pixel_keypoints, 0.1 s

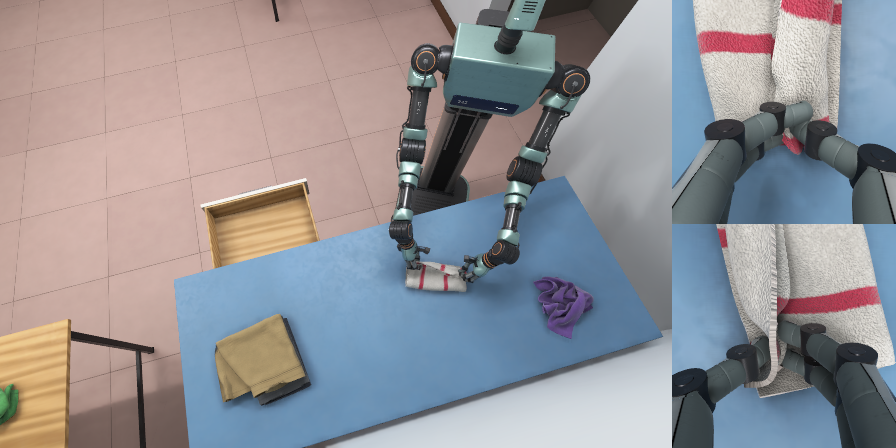R 331 166 1518, 40 61 68, -34 79 -51, 2, tips 0 -15 144, 12 2 147, -12 4 146. L 510 204 1495, -36 44 82, 21 -82 53, 0, tips 0 12 143, 12 11 140, -12 -4 146. Base. Camera 2301, -4 -40 -91

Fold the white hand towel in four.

R573533496580558494579561497t500525487i500477486m500480489 L645558495625570497624580492t500480489i500508494m500522488 B500500500
